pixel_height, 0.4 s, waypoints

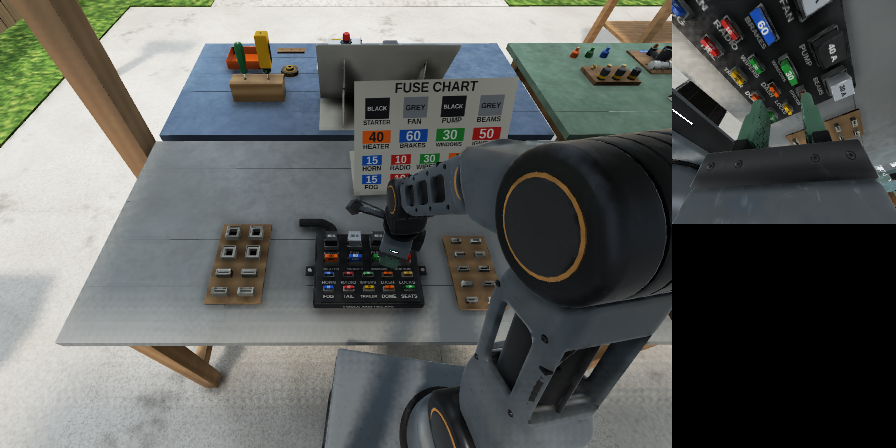R 119 589 356, -3 100 5, 33 -3 94, 40. Base. Head 8 54. Camera 703, 0 81 59, 100 0 0

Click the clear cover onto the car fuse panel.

R452231112503541503500 B500500500 E500500
